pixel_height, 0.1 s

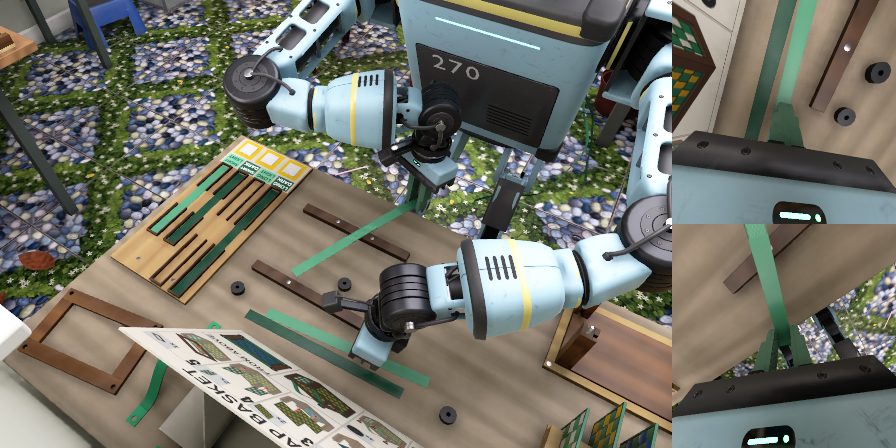R 157 694 626, -5 100 -4, -57 0 82, 18. L 40 743 340, -25 96 11, 40 0 91, 0. Base. Camera 758, 0 78 63, 100 0 0

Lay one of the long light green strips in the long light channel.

R384193063501492499496 L378350012500494500501 B500500500
